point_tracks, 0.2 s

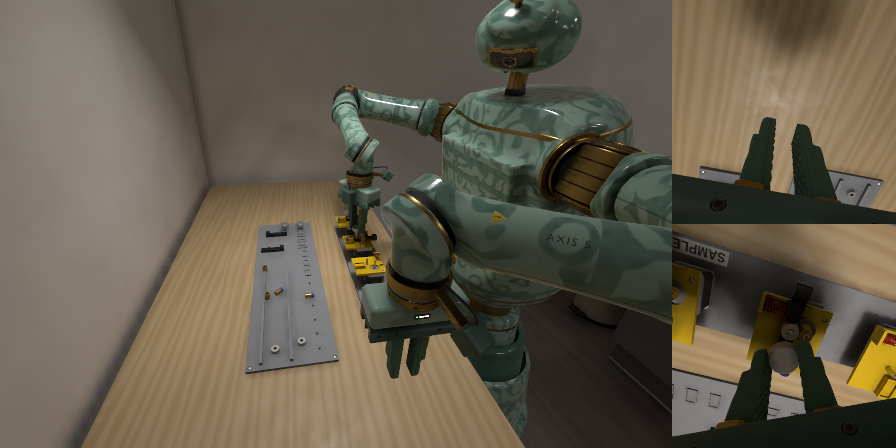R 58 5 854, -1 88 47, 64 37 -68, 23. L 87 182 406, -1 88 47, -99 7 -15, 16. Base. Camera 495, 1 -88 -47
0: (358.3, 183.4, 0.798)
1: (350.9, 222.0, 0.869)
2: (361.8, 227.9, 0.840)
10: (414.2, 290.8, 0.350)
11: (388.8, 365.4, 0.403)
12: (415.3, 361.6, 0.408)
base: (0.000, 0.000, 0.000)

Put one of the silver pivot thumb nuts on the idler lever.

0: (358.1, 185.2, 0.800)
1: (351.9, 224.3, 0.867)
2: (360.2, 228.8, 0.845)
10: (414.3, 290.9, 0.350)
11: (388.8, 365.5, 0.403)
12: (415.2, 361.7, 0.408)
